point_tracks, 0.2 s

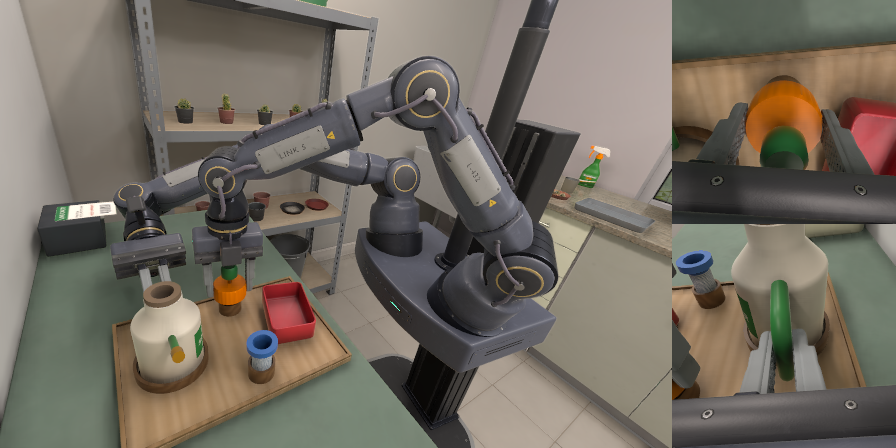R -292 128 532, 46 74 -48, -83 16 -54, 13. L -199 116 599, -12 88 46, 91 -8 41, 58. Base. Camera 471, 13 -88 -46
0: (146.9, 243.9, 0.590)
1: (170.7, 296.9, 0.541)
2: (148.3, 302.8, 0.523)
10: (226.9, 229.2, 0.545)
11: (250.0, 281.9, 0.615)
12: (206.4, 288.5, 0.583)
base: (0.000, 0.000, 0.000)

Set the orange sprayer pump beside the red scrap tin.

0: (146.8, 244.0, 0.590)
1: (168.6, 297.7, 0.540)
2: (150.4, 302.4, 0.525)
10: (226.7, 229.6, 0.545)
11: (253.6, 281.6, 0.618)
12: (202.2, 289.5, 0.581)
